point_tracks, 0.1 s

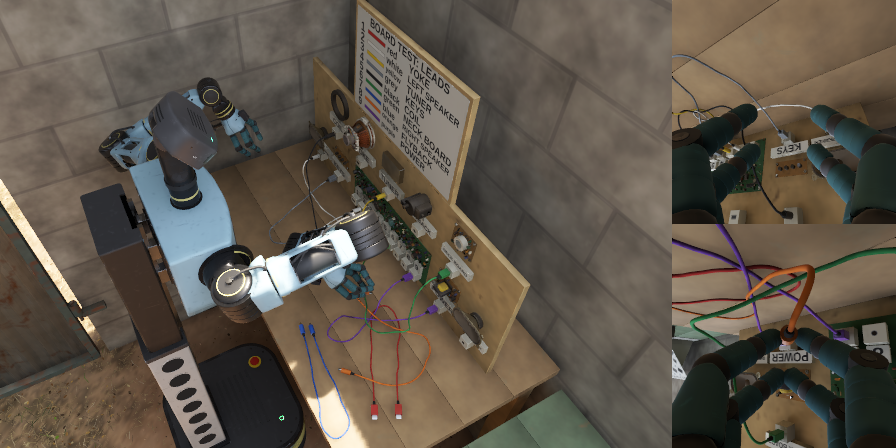R 79 173 1472, 81 49 33, 18 -73 65, 8, tips 18 -9 131, 19 16 132, -19 7 130, -19 -6 130. L -260 -249 1718, 48 60 65, 3 -75 66, 40, tips 18 28 131, 19 -28 131, -19 -28 131, -19 28 131. Base. Camera 1318, 0 -66 -75
0: (328.2, 266.6, 1.433)
1: (363.7, 291.6, 1.463)
2: (365.2, 283.1, 1.481)
3: (0.018, -0.009, 0.131)
4: (0.019, 0.016, 0.132)
5: (-0.019, 0.007, 0.130)
6: (-0.019, -0.006, 0.130)
10: (229.5, 116.2, 1.641)
11: (253.6, 137.6, 1.738)
12: (251.1, 150.1, 1.698)
13: (0.018, 0.028, 0.131)
14: (0.019, -0.028, 0.131)
15: (-0.019, -0.028, 0.131)
16: (-0.019, 0.028, 0.131)
base: (0.000, 0.000, 0.000)

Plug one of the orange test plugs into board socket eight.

0: (333.0, 265.6, 1.437)
1: (369.6, 282.6, 1.484)
2: (368.9, 276.7, 1.497)
3: (0.018, -0.004, 0.129)
4: (0.018, 0.007, 0.128)
5: (-0.019, 0.001, 0.128)
6: (-0.019, -0.001, 0.128)
10: (229.4, 116.1, 1.641)
11: (253.6, 137.5, 1.739)
12: (251.1, 150.1, 1.698)
